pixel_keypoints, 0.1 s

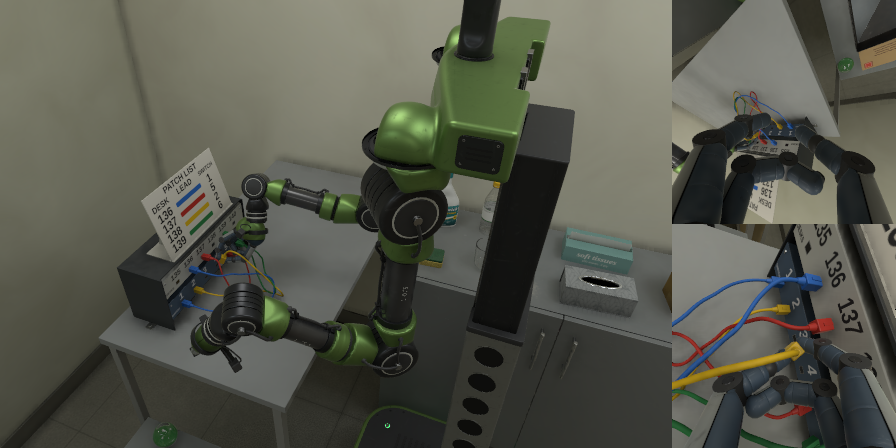R -316 103 1489, -65 73 22, -74 -67 4, 0, tips 0 -1 141, 12 21 148, -12 -21 98. L -254 248 1107, -13 27 95, -83 50 -25, 4, tips 0 21 145, 12 -23 147, -12 22 97. Base. Camera 1998, 0 -80 -60

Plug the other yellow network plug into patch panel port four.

R421502487399545496391536492t500518489i500471487m500500499 L377663500t500500500i500500500m500499500 B500500500
